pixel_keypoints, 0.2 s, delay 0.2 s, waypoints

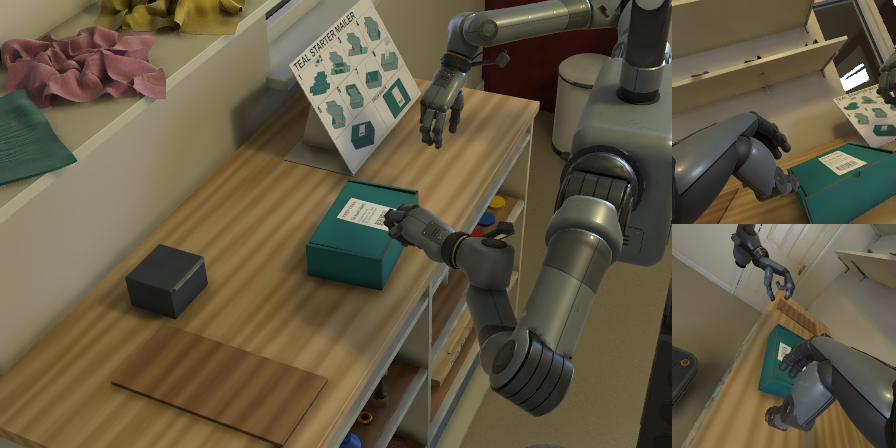R 228 -191 2003, 2 82 58, -62 47 -64, 55, tips 16 11 123, 27 82 125, 6 82 124, -13 40 66. L 132 15 1765, -34 17 93, 72 68 13, 34, tips 17 -22 124, 26 -72 124, 6 -72 125, -13 -40 67. Base. Camera 1248, -5 -80 -60

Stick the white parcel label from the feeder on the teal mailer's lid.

done
